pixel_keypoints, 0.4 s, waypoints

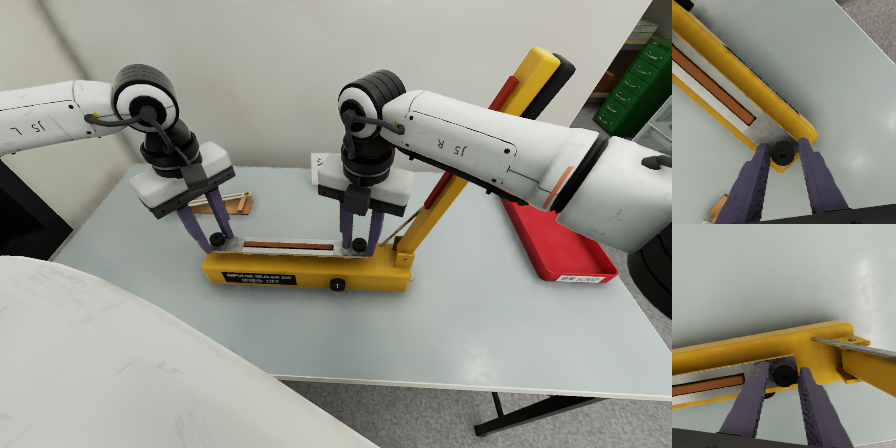R 42 36 520, 0 66 75, 93 27 -24, 34. L -220 26 530, 0 67 75, -67 56 -50, 34. Base. Head 29 48. Camera 519, 0 -66 -75

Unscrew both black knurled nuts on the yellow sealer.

R527454501517512520528546479 L356445500366519527394520473 B500500500 E500500
